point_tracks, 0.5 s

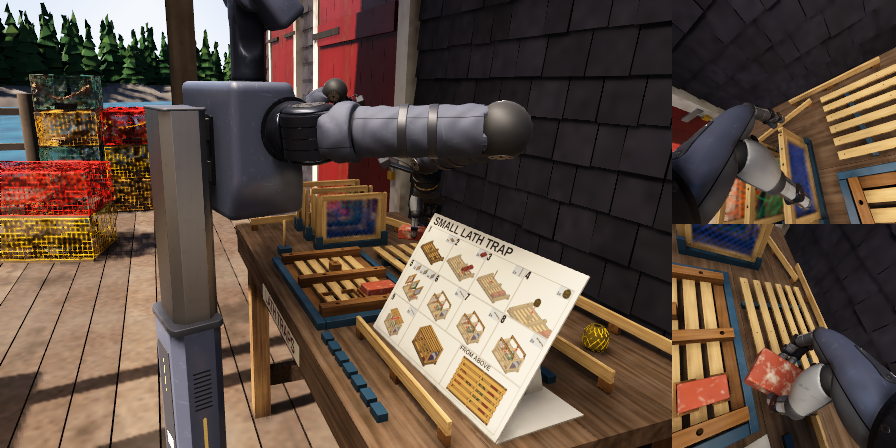R 206 16 1264, -11 96 25, 35 -20 91, 45, tips 15 16 124, 23 76 125, 6 76 125, -10 43 56, -22 42 51. L 89 -215 1558, -2 96 27, -83 14 -54, 96, tips 15 12 123, 23 -106 124, 6 -106 125, -10 -40 67, -22 -39 59. Base. Camera 545, 2 -96 -27
0: (423.1, 182.9, 1.233)
1: (413.0, 231.8, 1.234)
2: (418.2, 226.5, 1.293)
3: (0.015, 0.016, 0.124)
4: (0.023, 0.076, 0.125)
5: (0.006, 0.076, 0.125)
6: (-0.010, 0.043, 0.056)
7: (-0.022, 0.042, 0.051)
10: (364.7, 115.5, 1.525)
11: (348.4, 155.7, 1.526)
12: (377.9, 153.3, 1.589)
13: (0.015, 0.012, 0.123)
14: (0.023, -0.106, 0.124)
15: (0.006, -0.106, 0.125)
16: (-0.010, -0.040, 0.067)
17: (-0.022, -0.039, 0.059)
base: (0.000, 0.000, 0.000)

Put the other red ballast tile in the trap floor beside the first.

0: (384.2, 209.9, 1.234)
1: (379.0, 258.8, 1.236)
2: (377.6, 253.2, 1.285)
3: (0.016, 0.037, 0.120)
4: (0.022, 0.065, 0.123)
5: (0.006, 0.066, 0.122)
7: (-0.021, 0.041, 0.052)
10: (365.0, 115.7, 1.526)
11: (348.7, 155.8, 1.527)
12: (378.2, 153.5, 1.590)
17: (-0.021, -0.039, 0.059)
